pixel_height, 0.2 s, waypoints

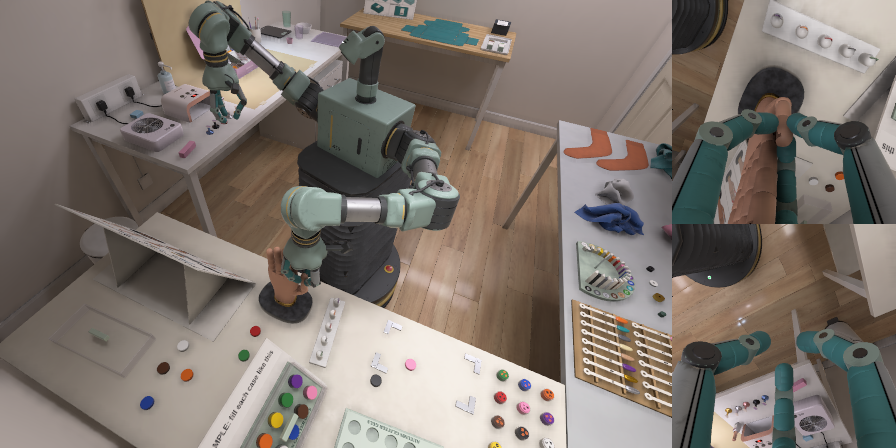R -293 522 908, 1 100 0, -99 1 -15, 28, tips 0 -22 147, 19 11 147, -19 11 146. L -37 678 449, -3 100 1, 56 2 -83, 11, tips 0 12 146, 11 -8 145, -14 -5 145. Base. Camera 844, 4 73 68, 100 -6 0

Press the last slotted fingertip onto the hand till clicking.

R227114322500500500501i500500500m500500500 L303276167499492498492t500487493i485510491m518507490 B500500500
